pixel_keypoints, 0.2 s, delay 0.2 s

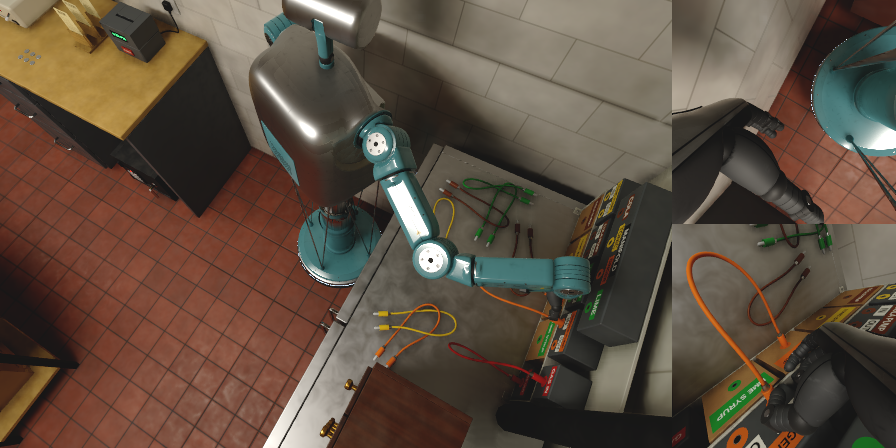R 543 216 1005, 16 85 50, 41 -52 75, 15, tips 17 26 106, 17 68 108, 6 44 73. L -55 -287 1886, -56 69 45, -47 18 -86, 96, tips 15 12 123, 21 -106 124, 4 -106 125. Base. Camera 2282, -5 -39 -92

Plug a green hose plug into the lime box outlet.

R709529526706594522709570536t497480516i498517514m500500501 L502378500m500500500
